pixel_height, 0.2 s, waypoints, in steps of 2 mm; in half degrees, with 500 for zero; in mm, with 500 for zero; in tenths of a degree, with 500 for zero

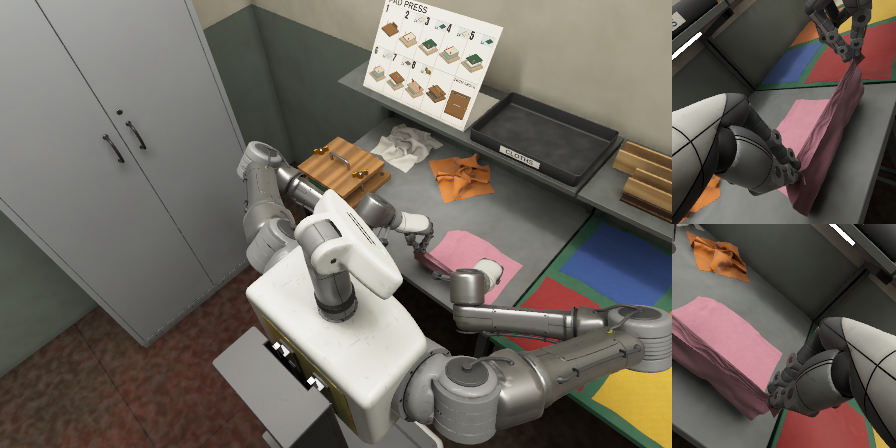R 248 1130 685, 8 99 9, 64 -12 76, 0, tips 17 42 136, 25 52 135, 8 51 135, -11 46 60. L 105 1131 832, 12 99 1, -99 12 -11, 0, tips 17 -42 135, 25 -51 135, 3 -50 135, -11 -46 60. Base. Camera 2050, -10 76 64, 99 14 0

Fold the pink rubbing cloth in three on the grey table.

R479292445498500502500t503526490i498491496m498492495r500499501 L421253445500498503500t503477491i498506497m502508495r500501501 B500500500
